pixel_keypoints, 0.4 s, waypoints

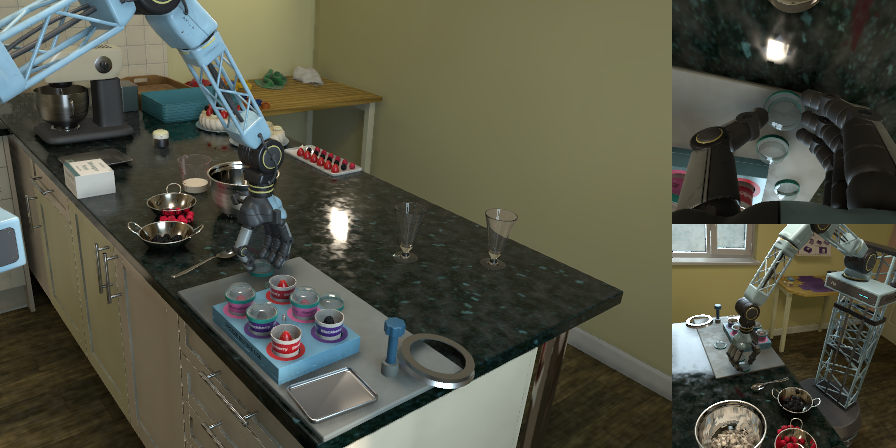R -187 89 1578, -5 92 40, 68 -26 68, 43, tips 0 -33 176, 30 30 177, 0 33 178, -30 30 177. Camera 782, 5 -91 -41

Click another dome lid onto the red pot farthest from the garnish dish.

R430466453423540459438532452t500505499i500497500m500492500r500497500
